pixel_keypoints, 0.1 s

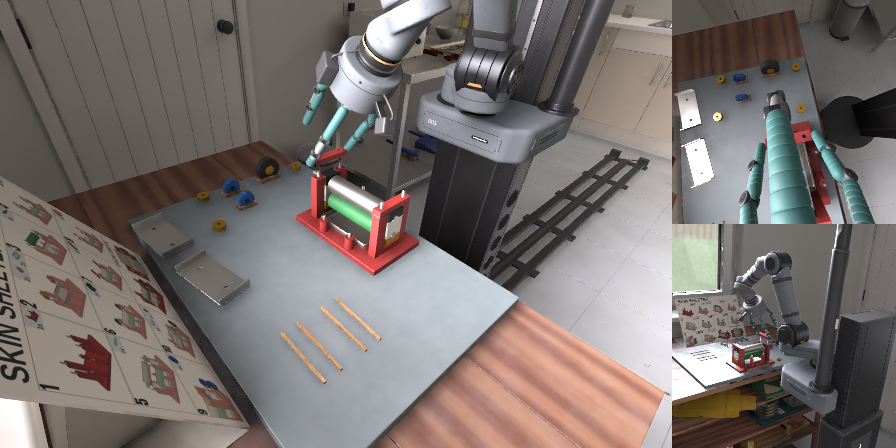R -24 -154 693, -41 41 81, 36 -75 56, 93. Base. Camera 467, 3 -80 -60

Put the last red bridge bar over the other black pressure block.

R515313502477404507496354497
